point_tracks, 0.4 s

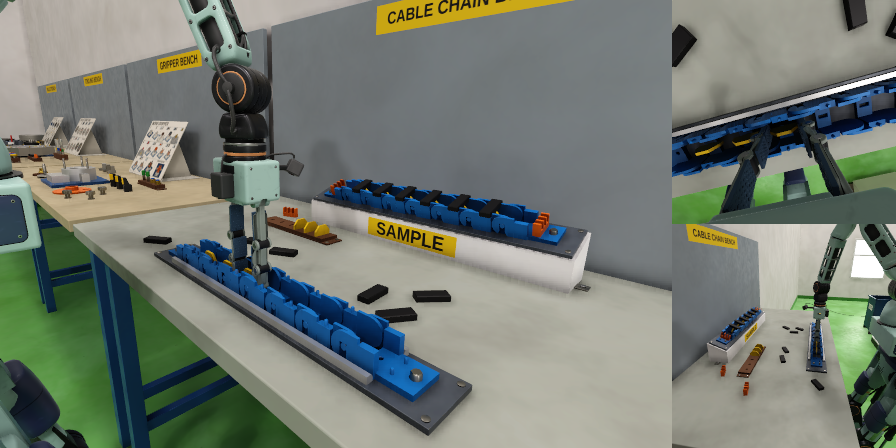R -141 78 618, -2 97 26, 71 20 -68, 45. Base. Camera 282, 2 -96 -26
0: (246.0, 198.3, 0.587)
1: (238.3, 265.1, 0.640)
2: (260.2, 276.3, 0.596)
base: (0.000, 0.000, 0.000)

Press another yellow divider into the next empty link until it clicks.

0: (246.0, 200.4, 0.588)
1: (236.4, 265.9, 0.645)
2: (262.4, 279.3, 0.593)
